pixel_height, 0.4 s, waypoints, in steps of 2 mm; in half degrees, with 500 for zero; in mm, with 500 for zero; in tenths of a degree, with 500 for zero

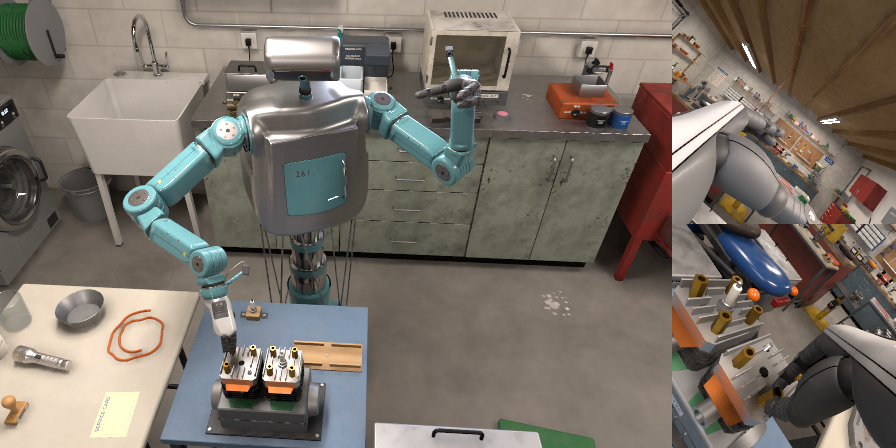R -257 1028 809, 1 100 0, 28 0 -96, 2, tips 14 34 125, 17 58 125, 7 44 70. L 222 463 1017, -80 -5 -60, -59 27 76, 96, tips 15 12 123, 21 -106 124, 4 -106 125. Base. Camera 2015, 0 62 78, 100 0 0

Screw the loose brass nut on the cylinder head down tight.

R230345494500500500507t503496500i499505500m500500499 L439096776 B500500500
